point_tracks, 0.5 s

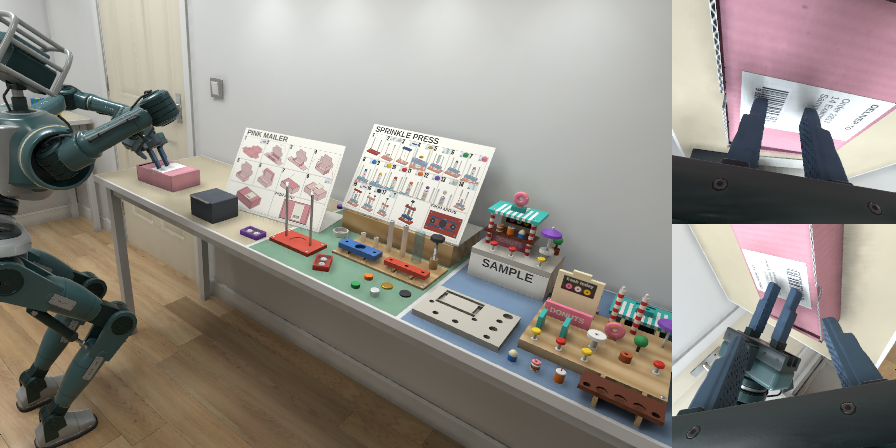R -695 -281 1662, -1 31 95, -43 86 -28, 62. L -698 -240 1798, 40 90 14, 54 -36 76, 28. Base. Camera 600, 7 -92 -39
0: (134.2, 131.2, 1.548)
1: (153.8, 138.5, 1.674)
2: (141.6, 156.5, 1.651)
10: (147.5, 135.5, 1.781)
11: (166.3, 161.8, 1.817)
12: (156.3, 164.9, 1.780)
base: (0.000, 0.000, 0.000)

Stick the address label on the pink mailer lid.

0: (134.3, 131.2, 1.548)
1: (153.9, 138.5, 1.674)
2: (141.7, 156.5, 1.651)
10: (140.4, 119.2, 1.787)
11: (160.3, 146.2, 1.828)
12: (144.6, 149.1, 1.769)
